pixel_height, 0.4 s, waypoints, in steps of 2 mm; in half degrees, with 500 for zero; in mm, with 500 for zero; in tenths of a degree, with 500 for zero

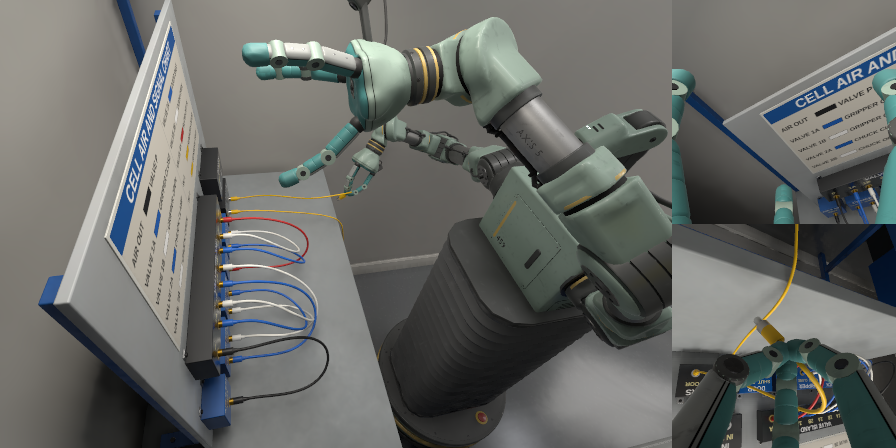R 105 773 858, -46 75 -48, 29 -39 -88, 0, tips 0 -2 147, 6 5 148, -5 6 149. L -53 196 348, -96 17 -21, -21 0 98, 142, tips 0 82 147, 71 -41 147, -71 -41 147. Base. Camera 1732, 6 74 67, 100 -8 0

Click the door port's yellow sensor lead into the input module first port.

R335180505522481526566t500538466i458473447m544471443 L272105768
